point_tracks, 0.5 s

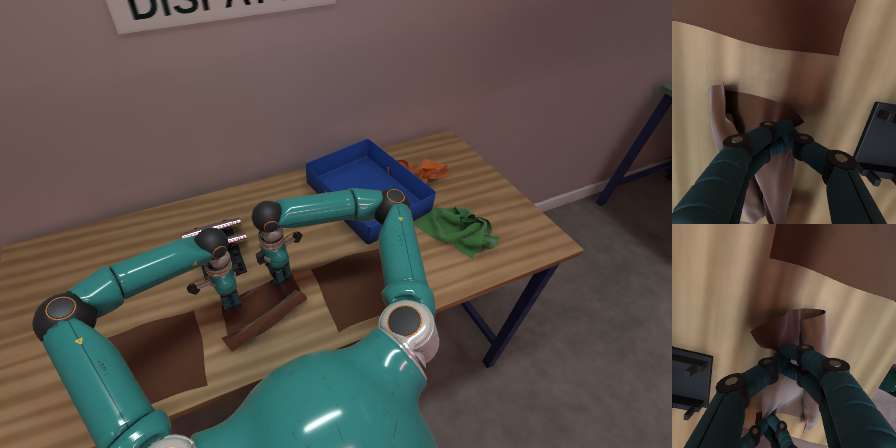R -155 145 1099, -1 69 72, 66 55 -51, 0, tips 0 -4 146, 12 4 147, -12 3 147. L -276 206 1073, -1 69 72, -49 -63 60, 0, tips 0 7 146, 12 1 145, -12 -4 147. Base. Camera 977, 1 -69 -72
0: (272.2, 248.2, 1.012)
1: (274.7, 274.9, 1.104)
2: (279.1, 279.4, 1.094)
3: (0.000, -0.004, 0.146)
4: (0.012, 0.004, 0.147)
5: (-0.012, 0.003, 0.147)
10: (220.6, 274.1, 0.987)
11: (228.1, 299.1, 1.079)
12: (230.7, 304.8, 1.067)
13: (0.000, 0.007, 0.146)
14: (0.012, 0.001, 0.145)
15: (-0.012, -0.004, 0.147)
base: (0.000, 0.000, 0.000)

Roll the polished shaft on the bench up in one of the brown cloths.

0: (275.3, 250.2, 1.000)
1: (277.6, 277.0, 1.092)
2: (282.1, 281.6, 1.082)
3: (0.000, 0.030, 0.121)
4: (0.012, -0.024, 0.130)
5: (-0.012, -0.023, 0.130)
10: (218.4, 274.0, 0.958)
11: (226.2, 300.0, 1.050)
12: (229.5, 305.5, 1.039)
13: (0.000, -0.001, 0.142)
14: (0.012, 0.005, 0.144)
15: (-0.012, 0.003, 0.144)
